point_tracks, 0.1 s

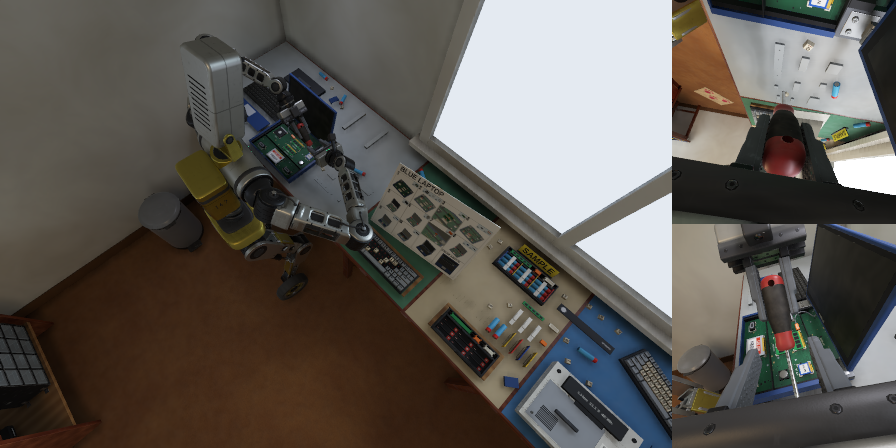R -84 -323 1311, -56 -51 66, 79 -56 24, 51. L -136 -382 1341, 45 80 40, 79 -57 23, 31. Base. Camera 1268, -2 -41 -91
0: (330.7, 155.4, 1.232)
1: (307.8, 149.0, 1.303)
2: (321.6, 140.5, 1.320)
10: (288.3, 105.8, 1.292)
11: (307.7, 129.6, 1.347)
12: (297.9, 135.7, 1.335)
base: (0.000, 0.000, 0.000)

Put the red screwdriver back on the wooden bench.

10: (288.2, 105.8, 1.293)
11: (306.8, 130.2, 1.346)
12: (298.7, 135.1, 1.336)
